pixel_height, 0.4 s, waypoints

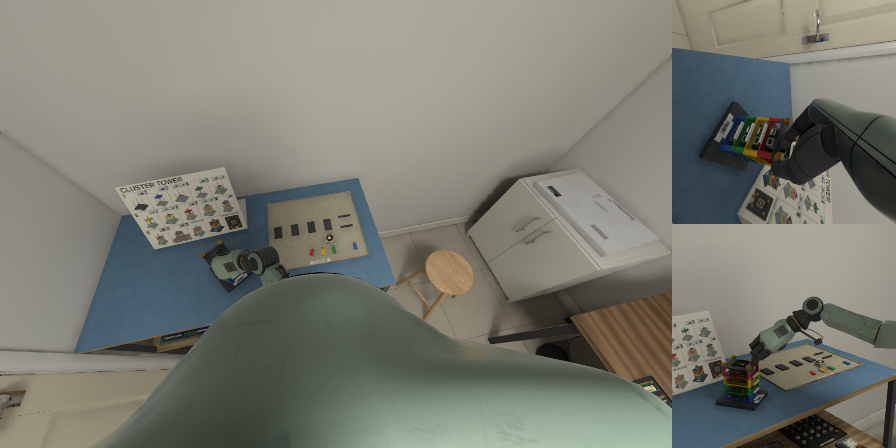R -390 786 332, -34 70 63, -88 0 -47, 11, tips 19 35 149, 20 78 151, 8 52 90, -13 48 80. Base. Camera 941, 0 85 53, 100 0 0

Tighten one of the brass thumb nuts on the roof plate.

R232258154501486500499t500500500i500499500m500500500r500500500 B500500499
